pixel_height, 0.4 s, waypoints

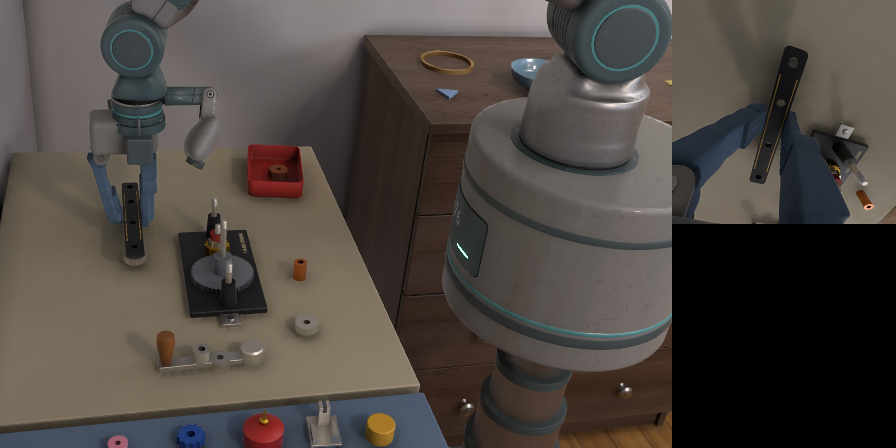R -208 617 987, 0 100 0, 97 0 24, 22. Base. Camera 652, 5 52 85, 100 -10 0

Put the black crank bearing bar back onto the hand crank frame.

R226191116499501500495
